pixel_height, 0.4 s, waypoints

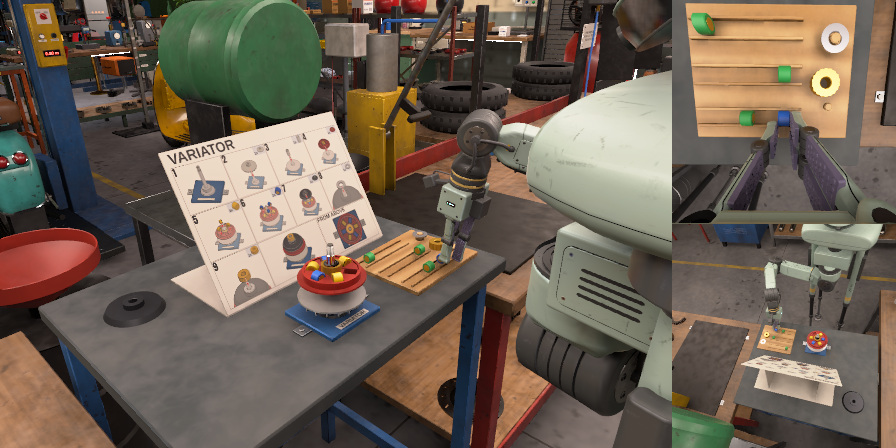R 208 461 883, -13 98 12, 69 0 73, 14. Camera 500, -1 41 91, 100 3 0

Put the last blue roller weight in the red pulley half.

R440237077499490497486
